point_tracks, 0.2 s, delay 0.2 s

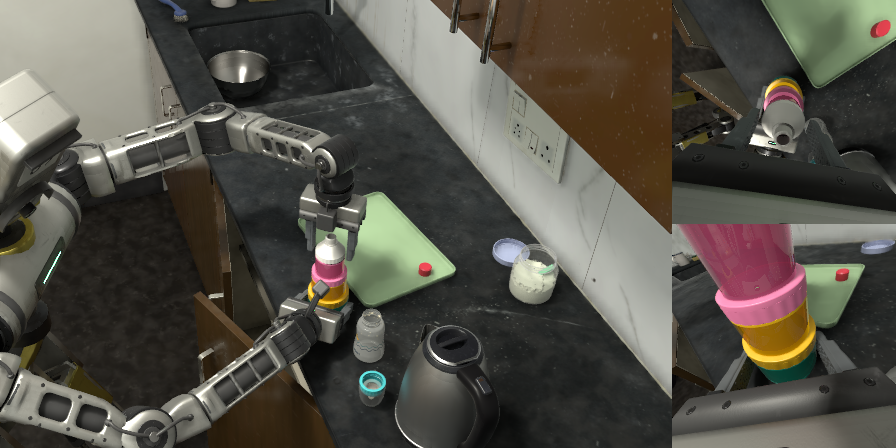R -17 153 1648, 31 -25 92, 93 26 -25, 78. L -9 44 1562, -4 76 65, 95 24 -22, 65. Base. Camera 1207, 4 -76 -65
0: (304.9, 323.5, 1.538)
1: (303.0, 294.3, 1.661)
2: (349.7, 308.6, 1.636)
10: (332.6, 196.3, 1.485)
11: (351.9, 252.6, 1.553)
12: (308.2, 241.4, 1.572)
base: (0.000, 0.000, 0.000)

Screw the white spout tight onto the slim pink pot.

0: (304.9, 323.4, 1.538)
1: (305.1, 294.9, 1.659)
2: (347.5, 307.9, 1.637)
10: (332.6, 196.1, 1.485)
11: (348.6, 248.9, 1.560)
12: (311.4, 244.8, 1.565)
